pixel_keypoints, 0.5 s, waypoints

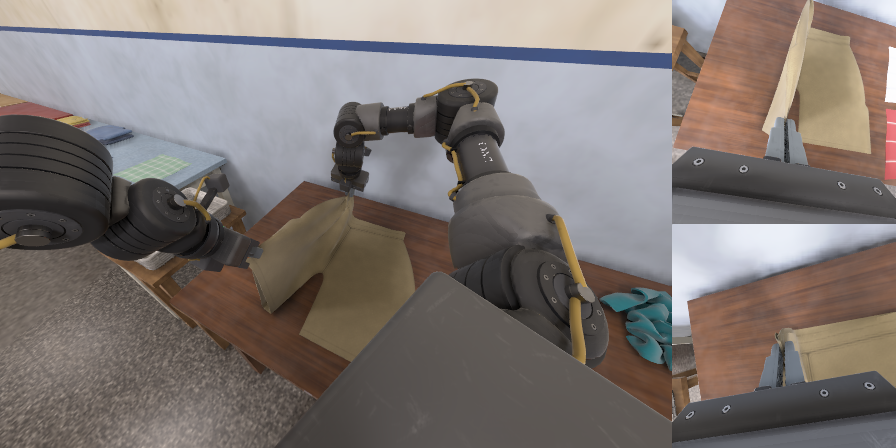R 48 -111 789, 5 38 92, 91 36 -20, 6. L -162 54 444, 24 28 93, 89 30 -33, 3. Base. Head -43 43. Camera 721, 0 -73 -68

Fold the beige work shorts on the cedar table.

R504413531503443526507445528 L361499561413526545403519548 B463500501 E501500
